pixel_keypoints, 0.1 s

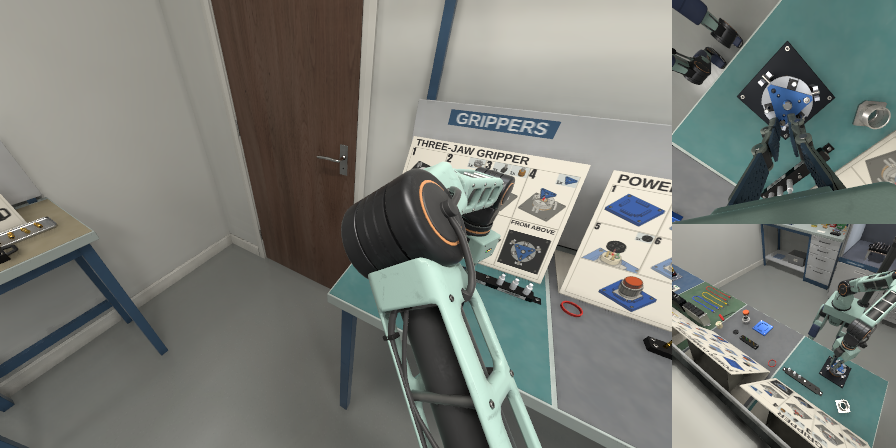R 303 153 671, 1 80 60, -49 -52 70, 15. Base. Camera 606, 0 -81 -59

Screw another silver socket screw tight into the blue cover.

R627535500617590508611582493 B500500500
